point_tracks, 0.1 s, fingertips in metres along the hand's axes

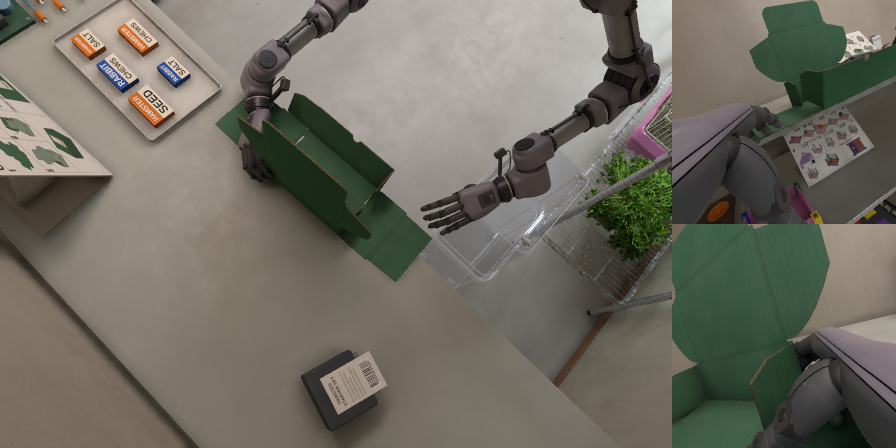R -134 -133 1166, 51 82 27, -55 55 -62, 82, tips 22 -16 122, 24 81 126, 5 80 125, -14 87 122, -25 30 75. L 257 -48 1241, -66 20 72, 65 -34 68, 96, tips 15 27 116, 27 -118 117, 5 -118 118, -17 -116 116, -42 -111 97. Base. Camera 1961, 13 -30 -95
0: (248.3, 121.0, 1.133)
1: (290.5, 155.6, 1.198)
2: (263.0, 176.9, 1.134)
3 thumb: (0.022, -0.016, 0.122)
4 index: (0.024, 0.081, 0.126)
5 middle: (0.005, 0.080, 0.125)
6 ring: (-0.014, 0.087, 0.122)
7 little: (-0.025, 0.030, 0.075)
10: (481.3, 192.0, 1.154)
11: (450.4, 196.7, 1.281)
12: (426.7, 211.2, 1.201)
13 thumb: (0.015, 0.027, 0.116)
14 index: (0.027, -0.118, 0.117)
15 middle: (0.005, -0.118, 0.118)
16 ring: (-0.017, -0.116, 0.116)
17 little: (-0.042, -0.111, 0.097)
base: (0.000, 0.000, 0.000)

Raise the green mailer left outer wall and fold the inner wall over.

0: (251.2, 122.5, 1.155)
1: (293.3, 156.1, 1.218)
2: (266.0, 177.2, 1.153)
3 thumb: (0.013, -0.021, 0.120)
4 index: (0.023, 0.077, 0.125)
6 ring: (-0.015, 0.088, 0.122)
7 little: (-0.025, 0.031, 0.078)
10: (476.6, 192.5, 1.196)
11: (445.7, 202.3, 1.319)
12: (424.1, 213.1, 1.234)
13 thumb: (0.015, 0.036, 0.107)
14 index: (0.028, -0.129, 0.108)
15 middle: (0.005, -0.128, 0.110)
16 ring: (-0.018, -0.129, 0.106)
17 little: (-0.043, -0.120, 0.088)
